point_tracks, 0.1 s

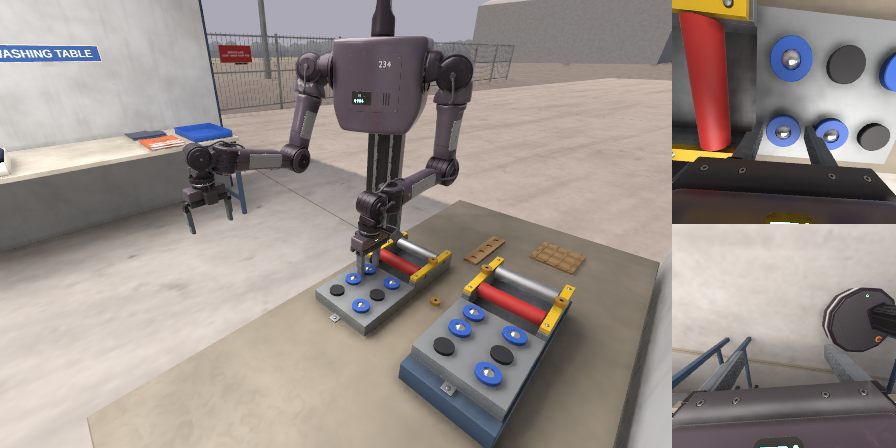R -383 -4 955, 1 88 48, 70 -35 63, 110. L 98 131 938, 1 88 48, -72 34 -60, 56. Base. Camera 619, 0 -88 -48
0: (202.8, 185.4, 0.898)
1: (190.2, 229.4, 0.915)
2: (230.1, 214.8, 0.996)
10: (368.9, 232.0, 0.880)
11: (358.7, 271.6, 0.915)
12: (375.3, 261.0, 0.961)
base: (0.000, 0.000, 0.000)

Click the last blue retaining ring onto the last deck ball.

0: (202.9, 185.5, 0.899)
1: (190.3, 229.5, 0.915)
2: (230.2, 214.9, 0.997)
10: (369.4, 231.8, 0.881)
11: (359.0, 271.3, 0.915)
12: (375.6, 260.8, 0.961)
